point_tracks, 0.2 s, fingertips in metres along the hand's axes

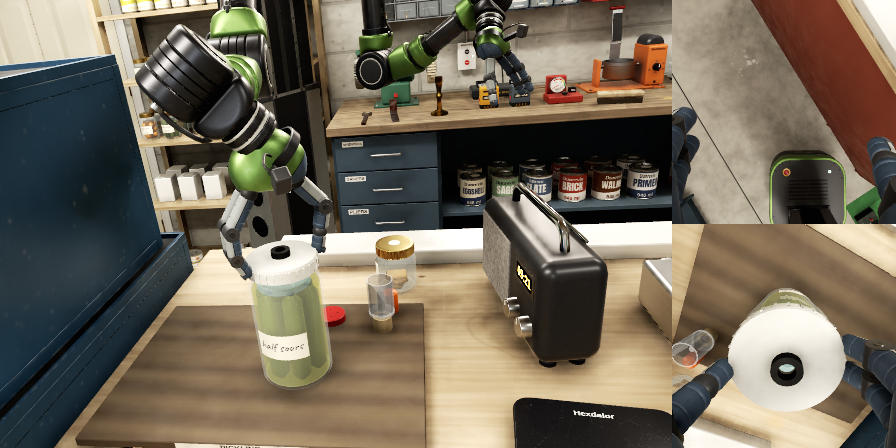R -66 35 655, 11 92 39, -91 24 -33, 80, tips 0 -47 145, 12 50 147, -12 50 147. L 396 -298 1211, 37 92 9, -69 34 -63, 126, tips 0 75 145, 12 -74 147, -12 -74 147. Base. Camera 1367, -10 -92 -39
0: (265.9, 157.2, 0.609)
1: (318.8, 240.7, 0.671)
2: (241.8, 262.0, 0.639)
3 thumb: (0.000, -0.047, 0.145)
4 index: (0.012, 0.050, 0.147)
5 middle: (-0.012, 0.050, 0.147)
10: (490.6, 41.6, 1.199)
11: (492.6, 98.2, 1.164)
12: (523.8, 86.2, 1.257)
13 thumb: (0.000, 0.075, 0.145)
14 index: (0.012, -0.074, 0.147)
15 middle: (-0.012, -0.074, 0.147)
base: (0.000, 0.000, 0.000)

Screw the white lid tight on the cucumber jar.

0: (268.2, 171.0, 0.615)
1: (315.5, 255.2, 0.673)
2: (249.1, 271.1, 0.651)
3 thumb: (0.000, -0.006, 0.134)
4 index: (0.012, 0.015, 0.142)
5 middle: (-0.012, 0.015, 0.142)
10: (490.5, 41.5, 1.200)
11: (492.4, 98.1, 1.165)
12: (523.6, 86.1, 1.258)
